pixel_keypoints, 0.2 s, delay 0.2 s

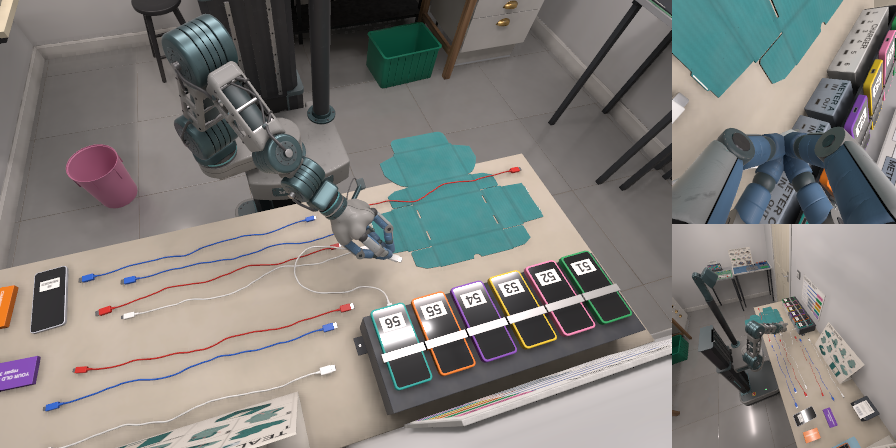R 114 61 834, 69 58 43, 17 45 -88, 0, tips 0 -8 158, 10 0 158, 0 9 158, -10 0 158. Base. Camera 1668, 2 -50 -86

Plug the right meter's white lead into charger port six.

R555481525584526518587533518t500526482i462500470m500463470r538500470 B500500500
